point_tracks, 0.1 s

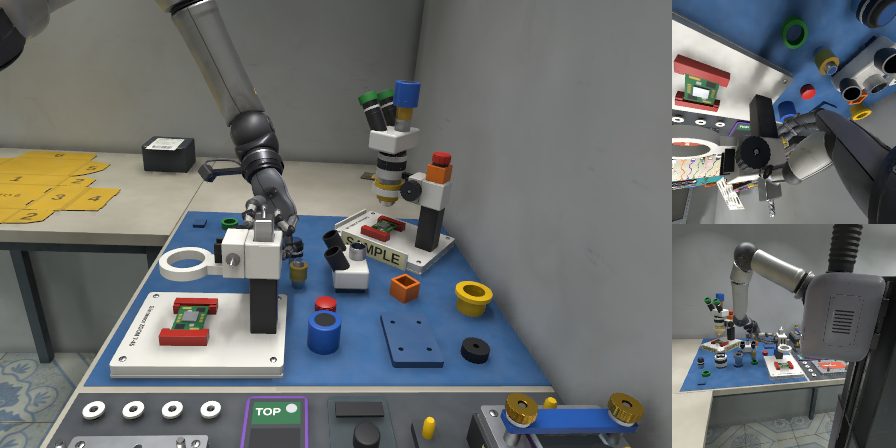R -101 22 607, -7 54 -84, 57 71 42, 49, tips 11 8 104, 19 72 106, 5 69 105, -8 34 55. Base. Camera 413, 7 -91 -42
0: (277.2, 195.9, 0.708)
1: (245.6, 220.8, 0.593)
2: (277.6, 255.6, 0.622)
3: (0.011, 0.008, 0.104)
4: (0.019, 0.072, 0.106)
5: (0.005, 0.069, 0.105)
6: (-0.008, 0.034, 0.055)
base: (0.000, 0.000, 0.000)

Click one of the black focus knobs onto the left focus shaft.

0: (312.9, 194.6, 0.694)
1: (273.9, 233.3, 0.594)
2: (311.7, 263.8, 0.623)
3: (0.012, 0.007, 0.104)
4: (0.019, 0.072, 0.105)
5: (0.005, 0.072, 0.105)
6: (-0.008, 0.034, 0.056)
